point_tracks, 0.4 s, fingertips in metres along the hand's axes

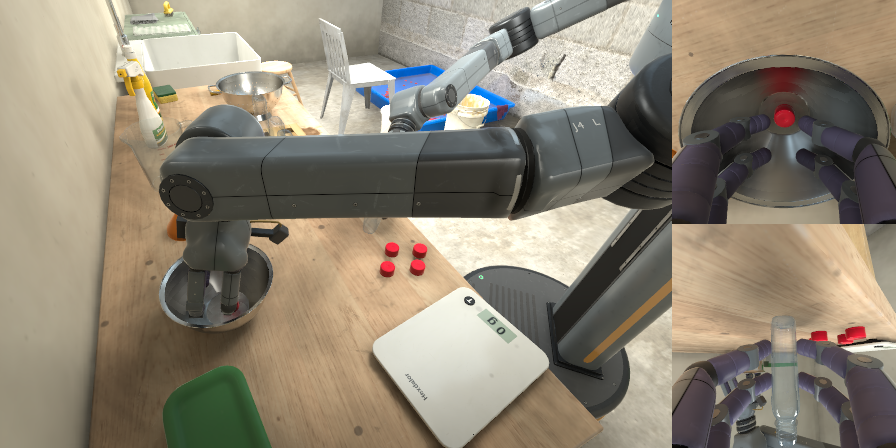R 82 -40 699, -36 89 -30, 92 27 -29, 25, tips 22 -21 175, 22 22 175, -22 22 175, -22 -22 175. L -195 112 537, -26 75 61, 15 66 -74, 32, tips 22 25 176, 22 -26 176, -22 -24 176, -22 25 175. Camera 490, 2 -75 -67
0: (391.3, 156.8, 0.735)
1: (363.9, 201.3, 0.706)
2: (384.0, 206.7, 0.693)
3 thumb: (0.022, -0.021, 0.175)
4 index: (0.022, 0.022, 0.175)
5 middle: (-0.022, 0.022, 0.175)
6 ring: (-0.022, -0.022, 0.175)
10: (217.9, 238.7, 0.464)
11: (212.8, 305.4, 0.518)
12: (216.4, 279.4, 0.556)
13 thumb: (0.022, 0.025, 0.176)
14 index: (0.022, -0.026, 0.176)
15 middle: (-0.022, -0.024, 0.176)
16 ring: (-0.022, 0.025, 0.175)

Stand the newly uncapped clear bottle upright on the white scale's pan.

0: (391.5, 156.7, 0.734)
1: (367.3, 202.1, 0.703)
2: (380.8, 205.7, 0.695)
3 thumb: (0.022, -0.005, 0.168)
4 index: (0.022, 0.000, 0.166)
5 middle: (-0.022, 0.000, 0.166)
6 ring: (-0.022, 0.002, 0.164)
10: (224.7, 186.9, 0.422)
11: (218.6, 265.1, 0.477)
12: (222.6, 239.7, 0.515)
15 middle: (-0.022, -0.026, 0.176)
16 ring: (-0.022, 0.025, 0.176)
